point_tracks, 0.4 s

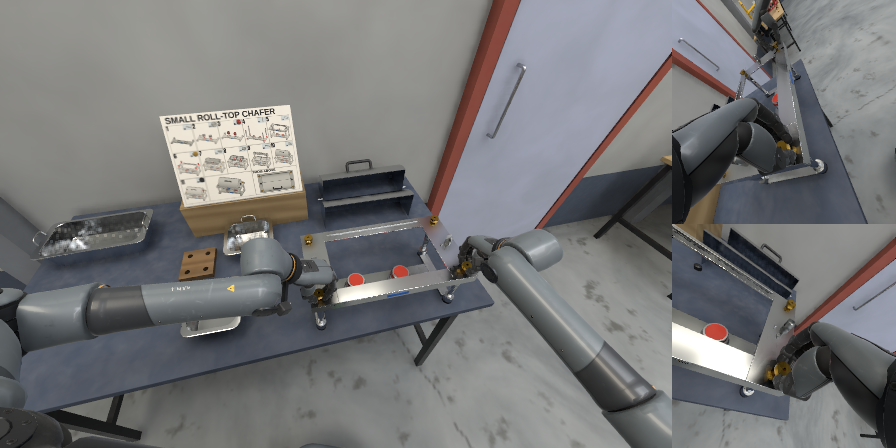R 358 114 716, -1 70 71, 1 -71 70, 16, tips 16 33 123, 25 66 125, 6 65 124, -13 40 59. L -41 177 653, -2 69 72, -88 33 -34, 13, tips 18 -33 123, 25 -59 123, 6 -67 124, -13 -41 58. Base. Camera 779, 0 -70 -71
0: (485.5, 235.3, 0.630)
1: (469.2, 270.6, 0.703)
2: (464.7, 259.5, 0.728)
3: (0.016, 0.033, 0.123)
4: (0.025, 0.066, 0.125)
5: (0.006, 0.065, 0.124)
6: (-0.013, 0.040, 0.059)
10: (317.0, 266.8, 0.567)
11: (312.3, 297.5, 0.648)
12: (324.4, 291.9, 0.659)
13: (0.018, -0.033, 0.123)
14: (0.025, -0.059, 0.123)
15: (0.006, -0.067, 0.124)
16: (-0.013, -0.041, 0.058)
base: (0.000, 0.000, 0.000)

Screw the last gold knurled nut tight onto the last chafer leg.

0: (485.2, 234.9, 0.631)
1: (465.2, 267.0, 0.711)
2: (468.6, 261.4, 0.724)
3: (0.016, 0.032, 0.123)
4: (0.025, 0.067, 0.124)
6: (-0.013, 0.041, 0.059)
10: (315.1, 265.1, 0.572)
11: (310.8, 292.0, 0.660)
12: (323.4, 294.1, 0.656)
